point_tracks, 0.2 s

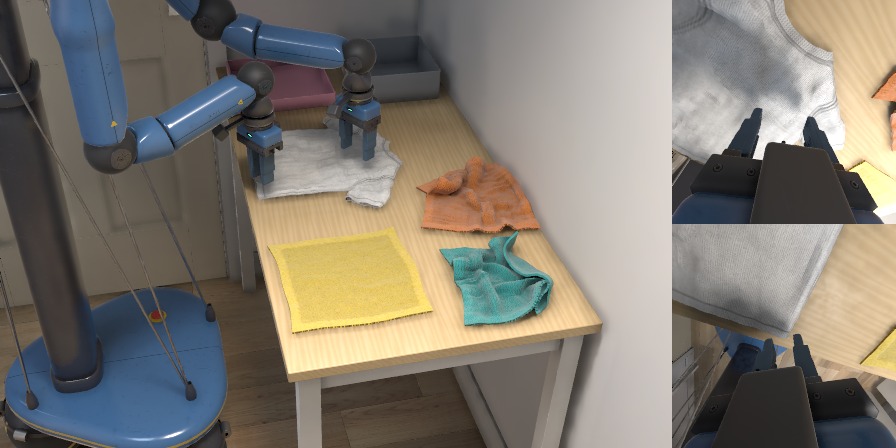R -159 -107 1875, 1 80 60, 68 43 -59, 27. L 48 -170 1957, 1 81 59, 68 43 -59, 60. Base. Camera 1093, 0 -80 -60
0: (257.7, 124.4, 1.803)
1: (254.0, 168.8, 1.888)
2: (268.0, 177.6, 1.861)
10: (357.1, 99.1, 1.886)
11: (369.3, 153.8, 1.933)
12: (344.3, 140.2, 1.981)
base: (0.000, 0.000, 0.000)

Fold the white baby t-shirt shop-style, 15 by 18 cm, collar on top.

0: (257.8, 124.1, 1.802)
1: (254.1, 168.5, 1.888)
2: (268.0, 177.4, 1.860)
10: (357.1, 99.1, 1.886)
11: (369.3, 153.7, 1.933)
12: (344.3, 140.1, 1.981)
base: (0.003, 0.009, -0.025)
